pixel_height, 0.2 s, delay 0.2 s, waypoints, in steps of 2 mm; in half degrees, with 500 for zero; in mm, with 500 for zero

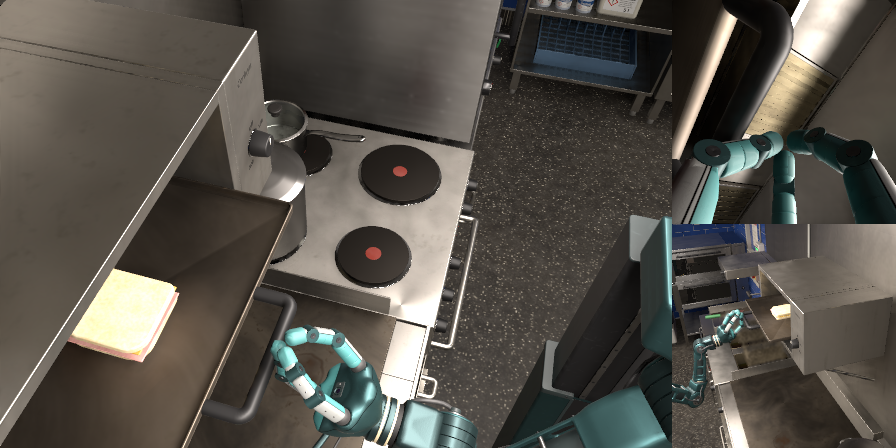R -53 651 350, -61 -77 19, 74 -64 -22, 6, tips 0 -10 151, 10 6 152, -10 6 152. Camera 2187, 0 77 64, 100 0 0

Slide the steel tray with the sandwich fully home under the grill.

R228333767501501499503t500496502i500500500m500500500
